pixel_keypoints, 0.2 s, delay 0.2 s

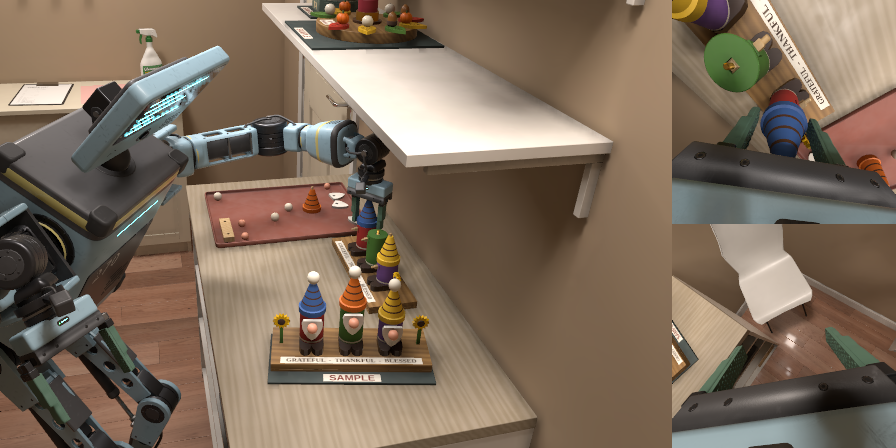R -343 233 909, 46 87 16, -48 40 -78, 110. L 85 -9 1720, -4 88 48, -83 -29 47, 66. Base. Camera 920, 5 -88 -48

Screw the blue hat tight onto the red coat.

R215636500 L533433500516497480545491520 B500500500
